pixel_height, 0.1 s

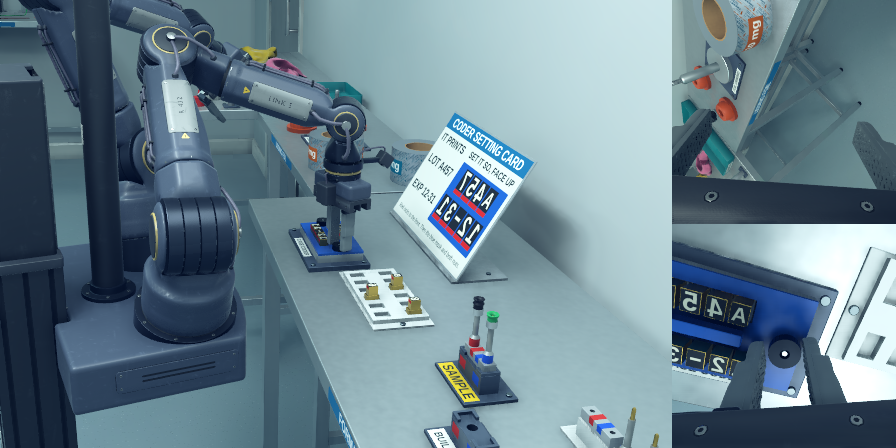R 30 557 1377, 0 100 0, 58 0 -82, 28. L -198 394 1794, 34 71 62, -62 66 -42, 110. Base. Camera 602, 1 36 93, 100 -4 0

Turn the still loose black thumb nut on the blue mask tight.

R339235055500467500500 L238096208500500500500 B500500500
